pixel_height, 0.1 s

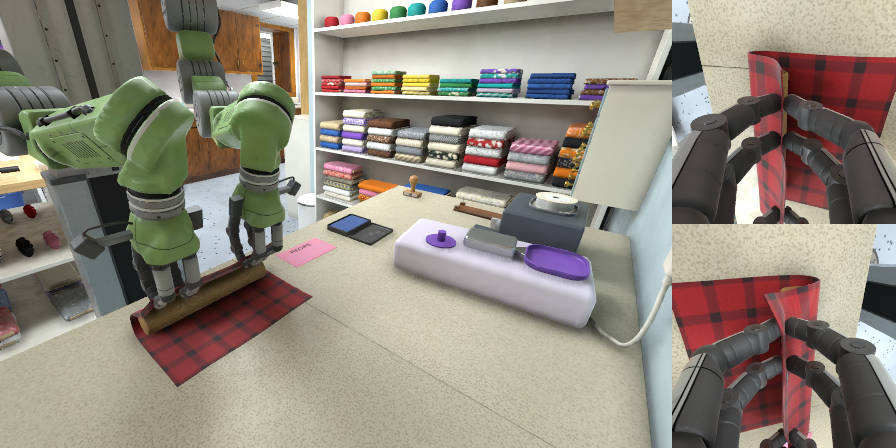R -244 285 381, -18 97 16, -74 -24 63, 0, tips 18 -7 146, 18 8 146, -18 8 147, -18 -6 146. L -147 286 495, -19 97 16, 73 25 -63, 0, tips 18 6 146, 18 -9 147, -18 -9 147, -18 6 146. Base. Camera 358, 1 41 91, 100 -1 0

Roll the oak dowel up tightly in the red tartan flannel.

R171294071495500494531t500482500i500517500m500517500r500481500 L255256070495500494532t501520501i500484500m500485500r500519501 B500500500
